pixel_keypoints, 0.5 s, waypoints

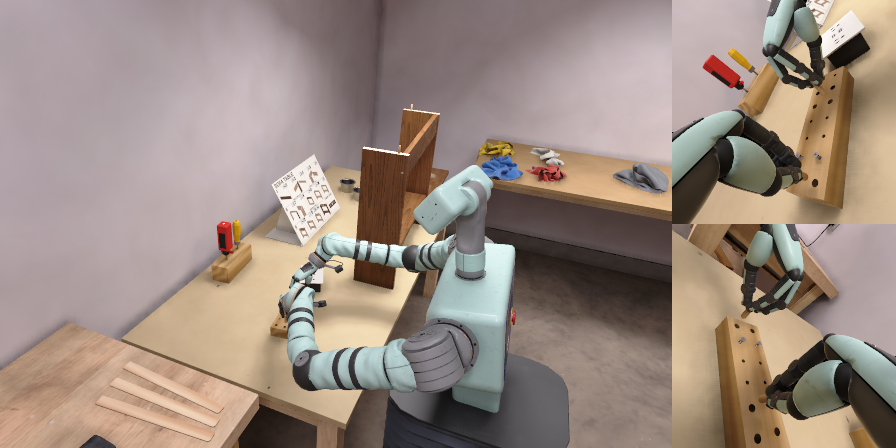R -125 240 1617, -18 90 40, -85 6 -52, 0, tips 11 34 104, 18 39 105, 4 46 107. L -157 295 1512, -12 80 59, 48 56 -67, 0, tips 13 -35 104, 18 -42 104, 4 -48 105. Base. Camera 1787, 4 -88 -47

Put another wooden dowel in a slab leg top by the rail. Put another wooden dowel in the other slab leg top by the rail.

R470545488467591489462592488t502508498i500497499m500493497 L455583488454627488451621489t500495498i500501500m500503498 B500500500
